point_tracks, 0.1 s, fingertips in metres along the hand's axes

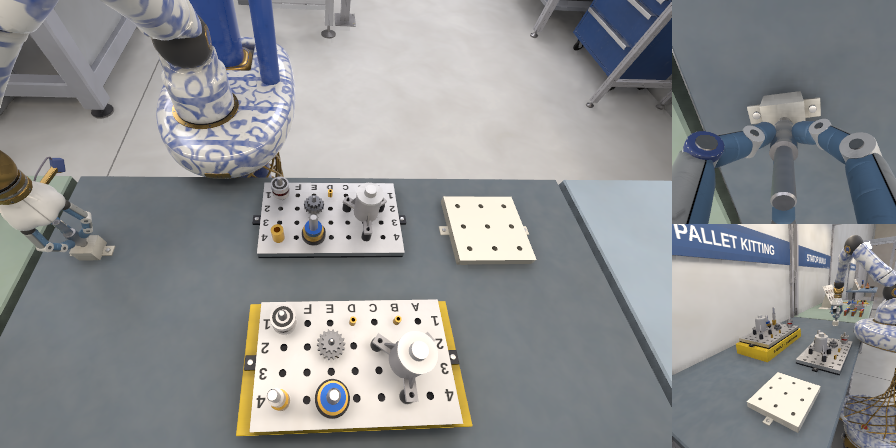R -537 24 653, -5 52 85, 81 52 -27, 16, tips 0 -16 146, 14 8 147, -14 7 146. Base. Camera 1525, 5 -53 -85
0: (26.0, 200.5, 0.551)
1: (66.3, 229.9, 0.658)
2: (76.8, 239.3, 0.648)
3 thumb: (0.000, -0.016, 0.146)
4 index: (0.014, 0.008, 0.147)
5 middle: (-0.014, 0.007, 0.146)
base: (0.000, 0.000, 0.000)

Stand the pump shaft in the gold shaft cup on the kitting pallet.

0: (22.0, 197.8, 0.544)
1: (65.4, 229.9, 0.649)
2: (71.7, 235.5, 0.644)
3 thumb: (0.000, 0.000, 0.138)
4 index: (-0.007, -0.005, 0.132)
5 middle: (0.007, -0.004, 0.133)
